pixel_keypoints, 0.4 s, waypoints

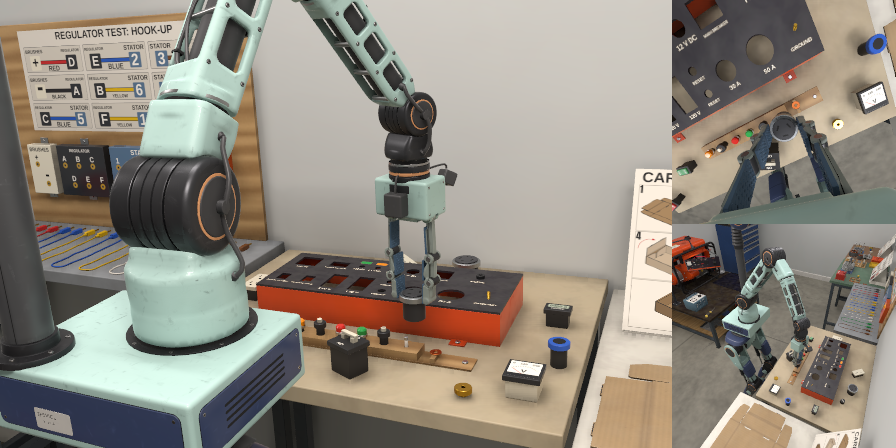R 125 101 1164, 6 96 28, 78 12 -61, 45. Base. Camera 560, -6 -96 -28

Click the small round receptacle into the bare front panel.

R570446602563538600584548600
